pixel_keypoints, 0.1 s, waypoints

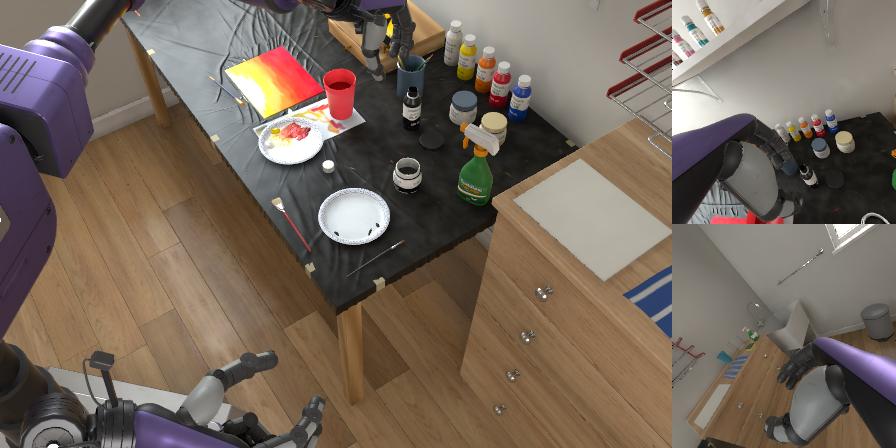R -75 256 1048, 64 -36 68, 68 68 -28, 75, tips 27 30 218, 41 131 220, 11 131 219, -17 70 116, -37 68 104. L 131 -394 1627, 20 61 76, -54 72 -43, 64, tips 27 -32 218, 41 -122 220, 11 -122 219, -17 -70 115, -37 -68 105. Camera 1339, -5 -60 -80

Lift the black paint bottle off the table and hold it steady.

R395810500432712500471776501t500504499i500498499m500498499r500500499l500500500 L556197516554272518569245514t500488500i500502500m500501500l500500500
